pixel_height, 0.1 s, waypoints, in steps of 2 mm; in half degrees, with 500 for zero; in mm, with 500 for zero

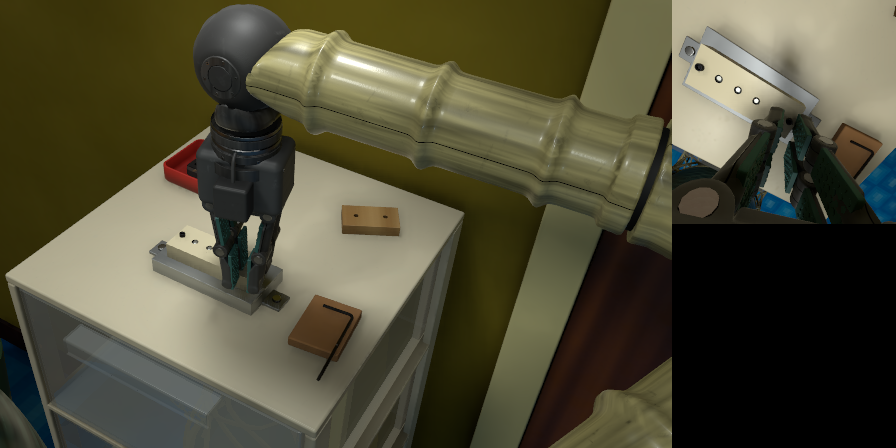R -55 512 562, 0 100 0, 98 0 -22, 13. Camera 1446, 4 63 78, 100 -7 0

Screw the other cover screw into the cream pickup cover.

R255265466499429500487
